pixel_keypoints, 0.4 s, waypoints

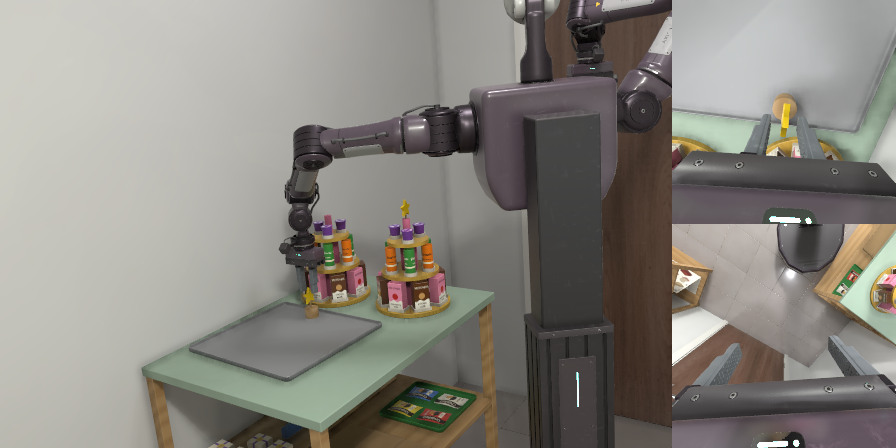R 697 -318 1896, 10 97 23, -99 10 1, 110. L -79 184 1994, 11 97 23, -79 -6 61, 32. Base. Camera 730, -10 -97 -23

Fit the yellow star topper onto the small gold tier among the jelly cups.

R751259500775322500728329500 L469549503470607499477609507 B500500500
